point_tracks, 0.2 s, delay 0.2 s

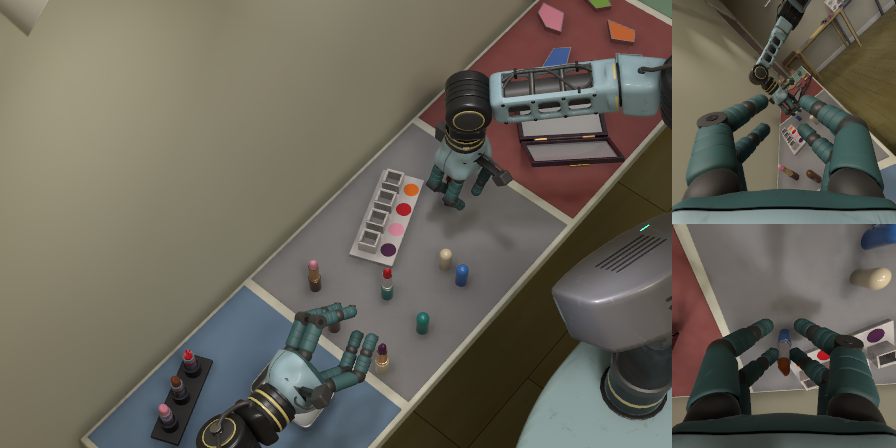R 195 -55 1737, 4 53 85, -73 59 -34, 20, tips 19 -18 131, 19 18 131, -19 13 130, -19 -13 130. L 19 133 1426, 67 -64 37, 55 77 33, 32, tips 19 24 131, 19 -24 131, -19 -24 131, -19 24 131. Base. Camera 2288, -4 -53 -85
0: (463.2, 143.1, 1.636)
1: (467.6, 180.6, 1.744)
2: (449.8, 195.5, 1.731)
3: (0.019, -0.018, 0.131)
4: (0.019, 0.018, 0.131)
5: (-0.019, 0.013, 0.130)
6: (-0.019, -0.013, 0.130)
10: (286.1, 390.7, 1.382)
11: (360.7, 340.6, 1.435)
12: (339.0, 311.2, 1.418)
13: (0.019, 0.024, 0.131)
14: (0.019, -0.024, 0.131)
15: (-0.019, -0.024, 0.131)
16: (-0.019, 0.024, 0.131)
base: (0.000, 0.000, 0.000)

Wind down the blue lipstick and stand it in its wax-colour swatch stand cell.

0: (466.8, 130.3, 1.600)
1: (465.8, 174.8, 1.706)
2: (448.7, 189.4, 1.688)
3: (0.019, -0.019, 0.131)
5: (-0.019, -0.002, 0.123)
6: (-0.019, 0.002, 0.123)
10: (286.1, 390.7, 1.382)
11: (360.8, 340.7, 1.435)
12: (338.9, 311.1, 1.417)
13: (0.019, 0.024, 0.130)
16: (-0.019, 0.025, 0.131)
